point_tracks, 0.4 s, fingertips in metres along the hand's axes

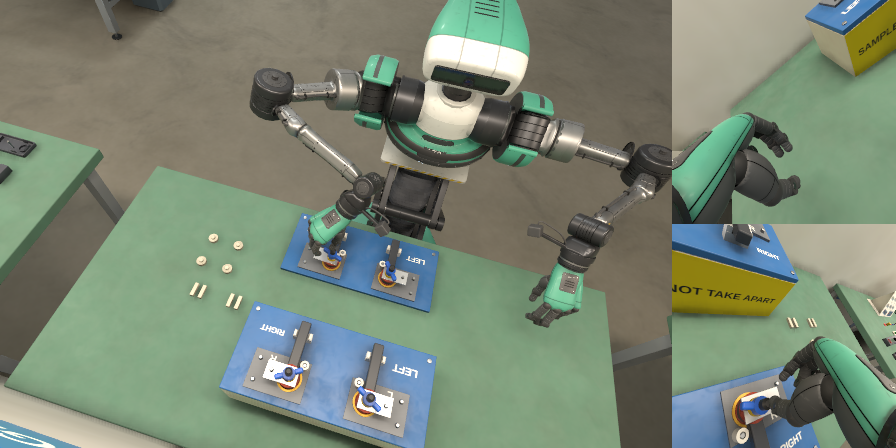R -27 65 995, -8 52 85, -87 37 -31, 11, tips 15 28 124, 15 66 126, 6 43 74, -10 40 66, -21 39 59. L 464 195 912, -9 53 85, 27 -80 53, 32, tips 15 -23 124, 24 -70 126, 6 -70 126, -10 -40 66, -21 -39 60. Base. Camera 990, 8 -52 -85
0: (327.3, 224.2, 0.893)
1: (329.9, 246.0, 1.000)
2: (319.1, 250.9, 0.990)
3 thumb: (0.015, 0.028, 0.124)
4 index: (0.015, 0.066, 0.126)
5 middle: (0.006, 0.043, 0.074)
6 ring: (-0.010, 0.040, 0.066)
7 little: (-0.021, 0.039, 0.059)
10: (562.6, 286.0, 0.810)
11: (532.6, 295.8, 0.926)
12: (532.6, 316.2, 0.898)
13 thumb: (0.015, -0.023, 0.124)
14 index: (0.024, -0.070, 0.126)
15 middle: (0.006, -0.070, 0.126)
16 ring: (-0.010, -0.040, 0.066)
17 little: (-0.021, -0.039, 0.060)
base: (0.000, 0.000, 0.000)

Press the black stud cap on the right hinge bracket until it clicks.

0: (327.8, 223.0, 0.889)
1: (330.0, 245.2, 0.995)
2: (319.2, 250.0, 0.986)
3 thumb: (0.015, 0.028, 0.125)
10: (562.7, 285.9, 0.810)
11: (532.7, 295.7, 0.925)
12: (532.7, 316.0, 0.898)
13 thumb: (0.015, -0.022, 0.124)
14 index: (0.024, -0.069, 0.126)
16 ring: (-0.009, -0.040, 0.065)
